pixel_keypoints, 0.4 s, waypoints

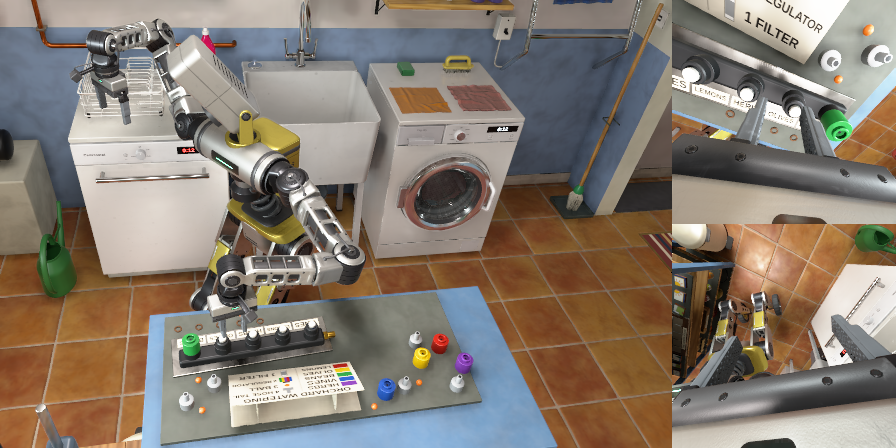R -644 -327 1682, -8 76 65, -75 -47 46, 110. L -257 265 1454, -8 76 65, -91 21 -36, 41. Base. Camera 1316, 8 -76 -65

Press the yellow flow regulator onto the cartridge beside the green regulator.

R272275500 L459613516447666514468654516 B500500500
